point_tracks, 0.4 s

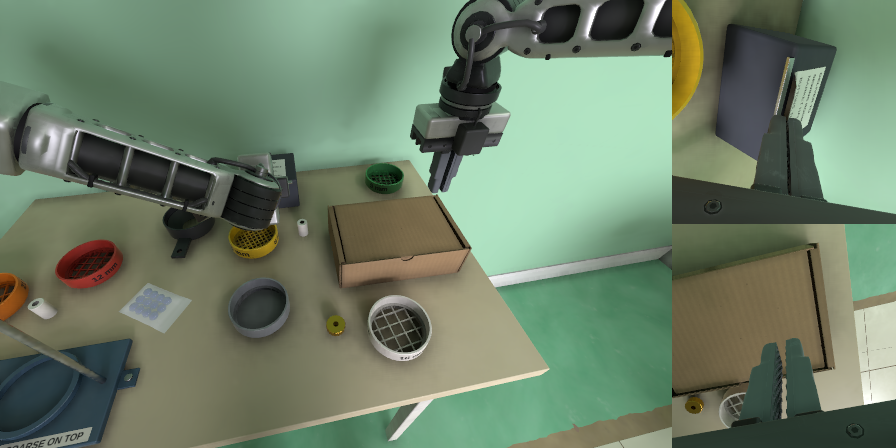R 165 -65 452, 0 71 71, 99 -12 12, 6. L -136 -79 546, -15 -24 96, -9 -96 -25, 0. Base. Head 1 45. Camera 427, 0 -71 -71
0: (462.1, 107.6, 0.368)
1: (430.5, 183.1, 0.451)
2: (445.7, 181.5, 0.454)
10: (257.7, 190.2, 0.431)
11: (263.8, 177.0, 0.544)
12: (265.4, 187.4, 0.549)
base: (0.000, 0.000, 0.000)
head: (0.021, 0.789)

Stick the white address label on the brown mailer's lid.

0: (461.9, 107.4, 0.368)
1: (429.8, 183.0, 0.451)
2: (446.2, 181.2, 0.454)
10: (256.3, 185.3, 0.423)
11: (263.1, 174.2, 0.537)
12: (264.6, 184.8, 0.542)
head: (0.023, 0.788)
